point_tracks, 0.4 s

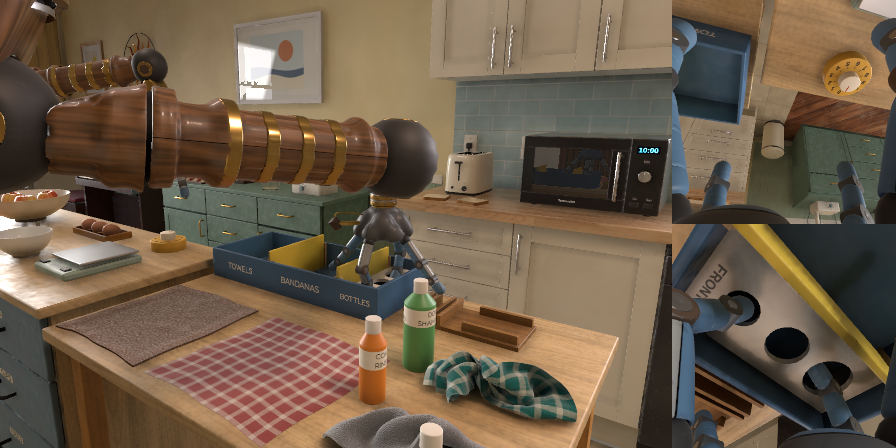R 107 135 1122, 1 97 22, 60 -18 78, 84, tips 0 -52 179, 141 0 162, 0 52 179, -144 0 160. L -412 -122 1277, 10 89 45, -92 26 -30, 195, tips 0 110 179, 110 0 179, 0 -110 179, -110 0 179. Base. Camera 437, 0 -97 -23
0: (382.0, 230.8, 1.095)
1: (368.8, 287.8, 1.082)
2: (392.7, 275.4, 1.163)
3: (0.000, -0.052, 0.179)
4: (0.141, 0.000, 0.162)
5: (0.000, 0.052, 0.179)
6: (-0.144, 0.000, 0.160)
10: (166.3, 132.2, 1.224)
11: (135.4, 186.3, 1.245)
12: (218.7, 167.3, 1.310)
13: (0.000, 0.110, 0.179)
14: (0.110, 0.000, 0.179)
15: (0.000, -0.110, 0.179)
16: (-0.110, 0.000, 0.179)
base: (0.000, 0.000, 0.000)

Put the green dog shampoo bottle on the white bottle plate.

0: (382.2, 229.8, 1.095)
1: (369.0, 286.7, 1.082)
2: (392.9, 274.4, 1.162)
4: (0.147, 0.000, 0.158)
6: (-0.147, 0.000, 0.157)
10: (166.3, 132.2, 1.224)
11: (135.5, 186.3, 1.245)
12: (218.7, 167.3, 1.310)
